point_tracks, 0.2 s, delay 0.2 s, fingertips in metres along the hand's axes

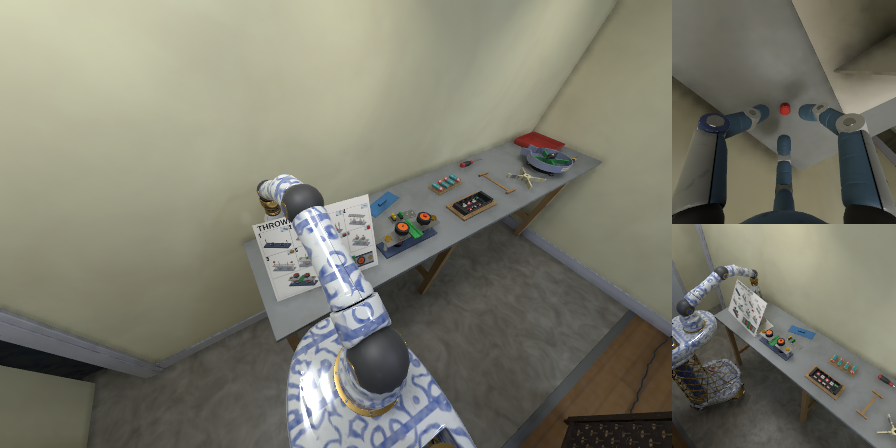R -241 52 971, -1 68 74, -66 55 -51, 40, tips 0 -28 146, 24 14 146, -24 14 146. Base. Camera 802, 0 -67 -74
0: (274.1, 215.6, 0.883)
1: (284.7, 231.1, 0.986)
2: (273.8, 239.0, 0.956)
3 thumb: (0.000, -0.028, 0.146)
4 index: (0.024, 0.014, 0.146)
5 middle: (-0.024, 0.014, 0.146)
base: (0.000, 0.000, 0.000)

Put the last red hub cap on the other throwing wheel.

0: (274.5, 218.4, 0.893)
1: (284.6, 233.8, 0.996)
2: (274.6, 241.0, 0.968)
3 thumb: (0.000, -0.024, 0.146)
4 index: (0.021, 0.012, 0.146)
5 middle: (-0.022, 0.013, 0.146)
